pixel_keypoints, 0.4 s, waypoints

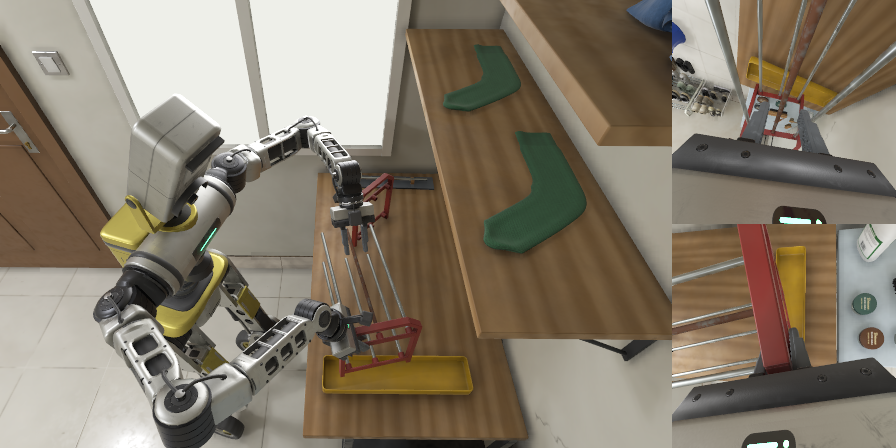R 64 286 957, 53 47 70, 21 73 -65, 17. L 55 68 1089, 12 96 25, 98 -15 14, 41. Base. Camera 1163, 0 -65 -76

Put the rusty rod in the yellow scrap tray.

R499653499524668494526680505 L516498511531556510510563510 B500500500
